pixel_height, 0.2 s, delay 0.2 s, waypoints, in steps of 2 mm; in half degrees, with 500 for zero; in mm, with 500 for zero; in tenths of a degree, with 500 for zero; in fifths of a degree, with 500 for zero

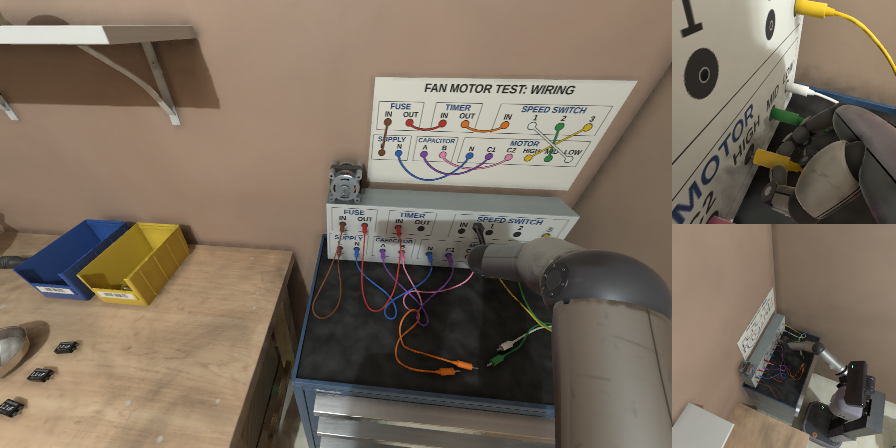R 431 526 489, 8 75 66, 98 5 -18, 2, tips 12 29 90, 16 47 92, 6 38 53, -8 37 47. Base. Head 6 38. Camera 1529, 0 61 79, 100 0 0

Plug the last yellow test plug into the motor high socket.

R489262502501500510499t505518490i504483488m500499500r500500500 B500500500 E496500
